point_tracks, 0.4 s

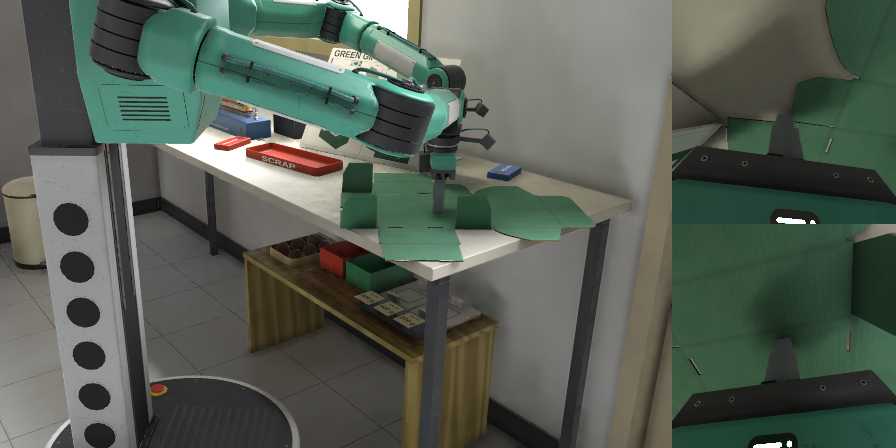R 211 -37 1429, -1 94 35, -3 35 -94, 0. L 247 -126 1628, -1 95 32, -3 32 -95, 0. Base. Camera 483, 0 -94 -35
0: (440.7, 148.7, 1.387)
1: (436.4, 203.4, 1.439)
2: (437.4, 206.6, 1.420)
10: (442.4, 119.1, 1.590)
11: (439.8, 170.7, 1.619)
12: (438.9, 168.5, 1.638)
base: (0.000, 0.000, 0.000)

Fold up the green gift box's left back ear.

0: (440.5, 154.8, 1.391)
1: (436.4, 209.1, 1.443)
2: (437.5, 212.4, 1.424)
10: (444.2, 128.4, 1.600)
11: (441.9, 179.2, 1.632)
12: (440.9, 176.8, 1.651)
